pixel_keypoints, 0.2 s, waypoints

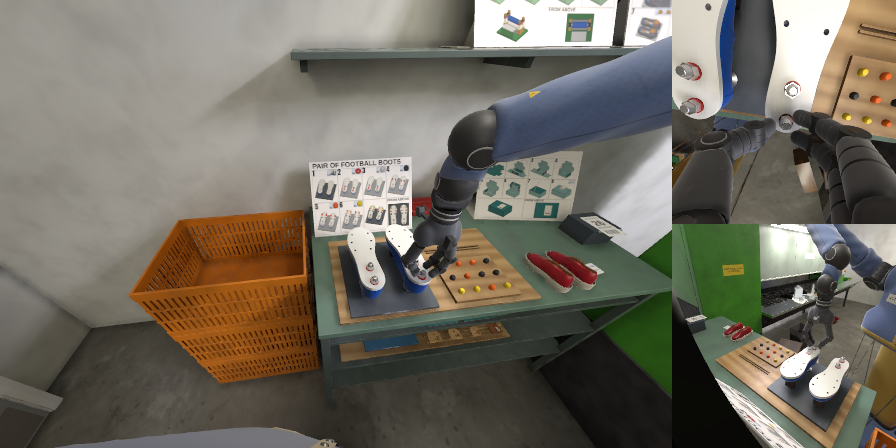R 237 121 606, 1 77 64, 97 -15 18, 20, tips 0 -22 177, 15 21 178, -15 20 178. Base. Camera 639, 0 -77 -64

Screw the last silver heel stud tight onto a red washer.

R598519502581572492590562511t500501500i500500500m500500500
